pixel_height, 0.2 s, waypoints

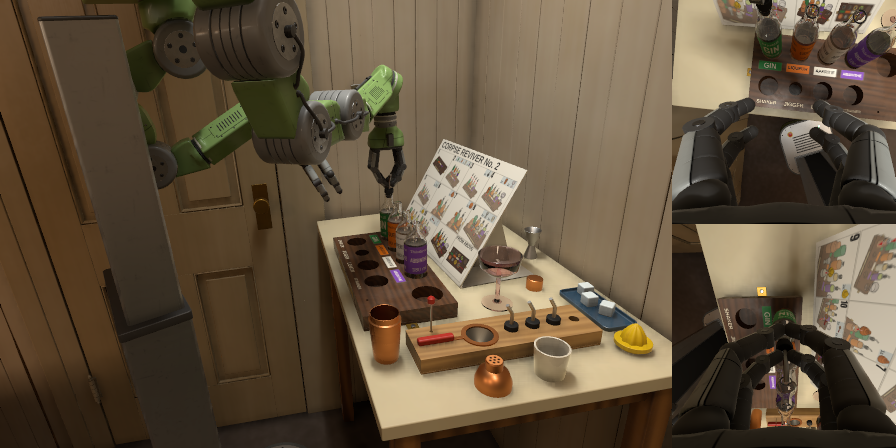R 114 331 1151, -1 100 1, 99 1 16, 0, tips 18 -5 146, 18 8 146, -18 10 147, -18 -8 147. L -43 314 1059, 41 91 10, 23 0 -97, 64, tips 18 40 146, 18 -40 146, -18 -39 146, -18 40 146. Base. Camera 529, -3 36 93, 100 7 0

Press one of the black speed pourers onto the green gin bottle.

R386179198500500500501t500503499i500497499m500493497r500507498 L327187216500500500501t500500500i500500500m500500500r500500500
